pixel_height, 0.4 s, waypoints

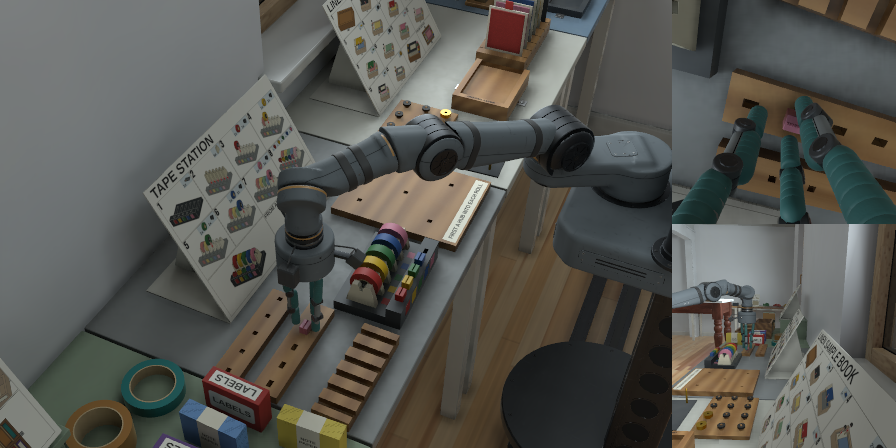R -59 1188 1071, 1 100 1, 56 0 -83, 31. Base. Camera 1232, -1 67 74, 100 1 0

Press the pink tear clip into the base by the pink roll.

R307319036500500500500 B500500500
